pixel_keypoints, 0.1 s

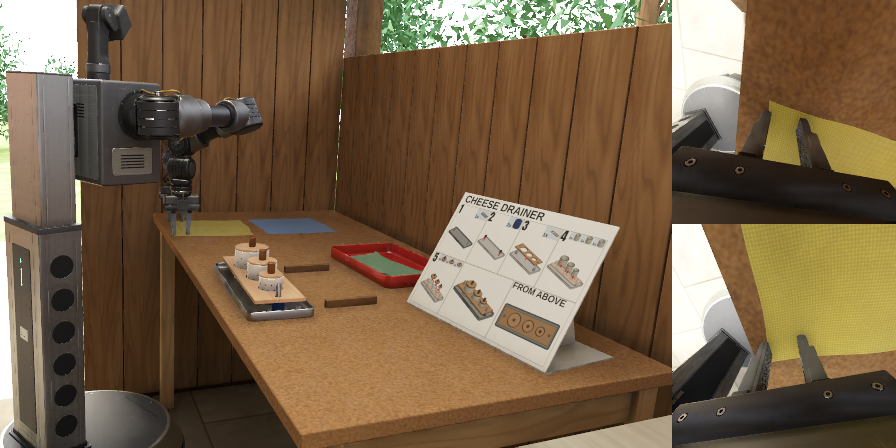R -512 23 2025, -6 98 20, 92 -2 39, 33. L -583 -21 2225, -6 98 19, 92 -2 39, 33. Base. Camera 458, 6 -98 -19

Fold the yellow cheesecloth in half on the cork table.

R346457500339510501352510499 L340442500346491499334491501 B500500500
